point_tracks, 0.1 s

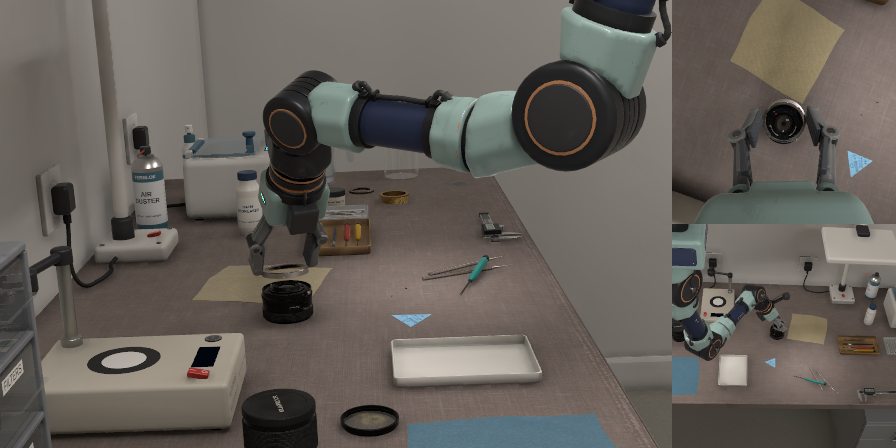R -64 42 1262, -14 69 71, 94 -13 31, 57. Base. Camera 421, -5 -97 -25
0: (293.5, 187.0, 1.178)
1: (252.7, 261.4, 1.250)
2: (312.5, 252.6, 1.274)
base: (0.000, 0.000, 0.000)

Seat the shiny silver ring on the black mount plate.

0: (293.4, 190.5, 1.170)
1: (254.6, 265.0, 1.244)
2: (310.3, 256.7, 1.266)
